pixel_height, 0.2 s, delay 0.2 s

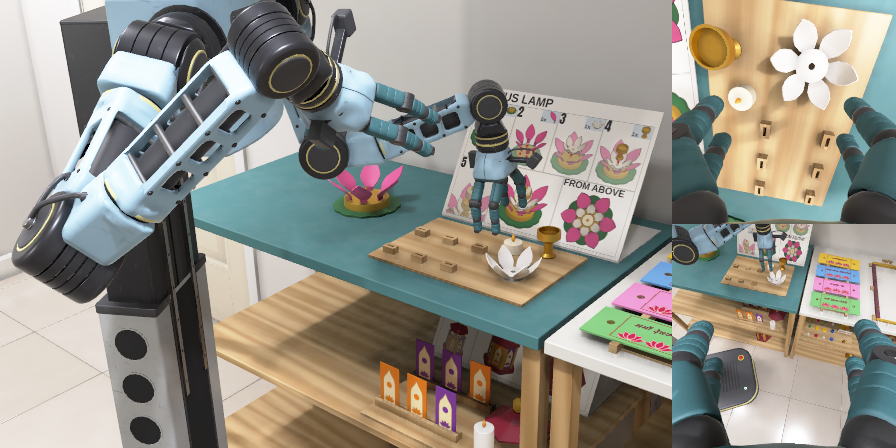R 28 280 945, 43 57 70, 87 -5 -49, 112, tips 19 -66 131, 19 66 131, -19 66 131, -19 -66 131. L 275 620 1500, 13 99 3, -58 10 -81, 98, tips 18 57 131, 19 -57 131, -19 -57 131, -19 57 131. Base. Camera 739, -2 38 92, 100 6 0

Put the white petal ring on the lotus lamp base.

R373129459500500500500i500500500m500500500 L513233094502579516499t500500500i500500500m500500500r500500500 B500500500
